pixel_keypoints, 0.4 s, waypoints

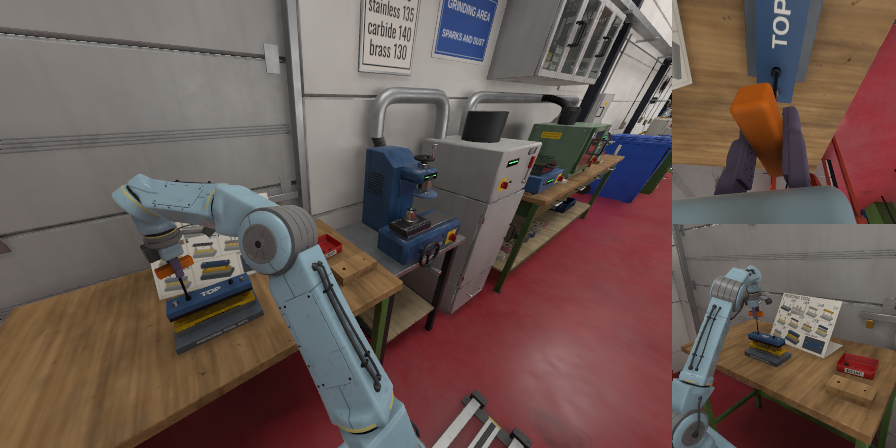R -390 118 553, 0 88 48, 80 29 -53, 21. Base. Camera 585, 0 -88 -48

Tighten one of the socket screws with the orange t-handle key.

R319509491340568489336576496 B500500500
